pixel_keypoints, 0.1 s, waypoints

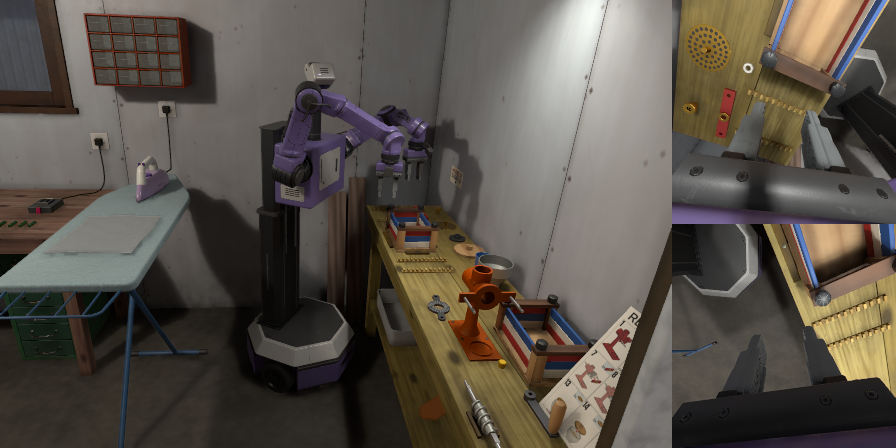R 194 -115 1691, -4 92 38, 99 9 -12, 42. L 332 -202 1919, -3 93 38, -95 8 -29, 42. Base. Camera 760, 4 -93 -38

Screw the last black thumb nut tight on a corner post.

done
